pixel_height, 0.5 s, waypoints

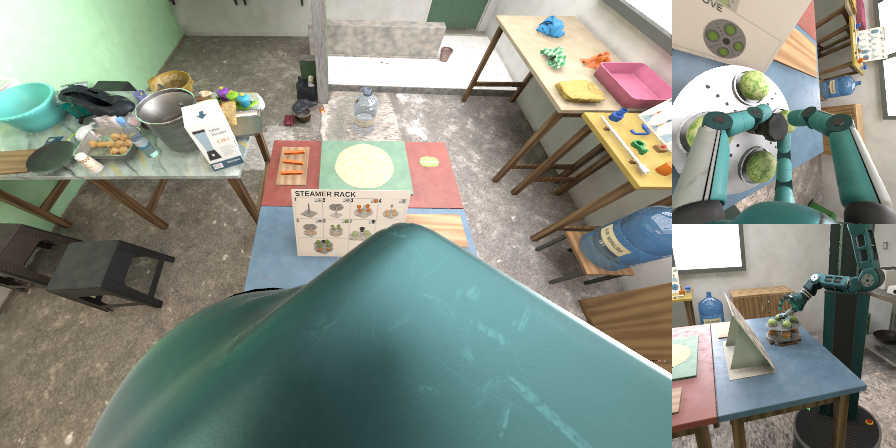R 169 755 200, 63 57 52, 77 -42 -48, 28, tips 0 -26 153, 12 7 148, -24 14 153. Base. Head -52 62. Camera 914, 0 88 47, 100 0 0

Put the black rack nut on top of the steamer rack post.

R385277158500509501484t500509497i500500499m512495495 B500500500 E501500
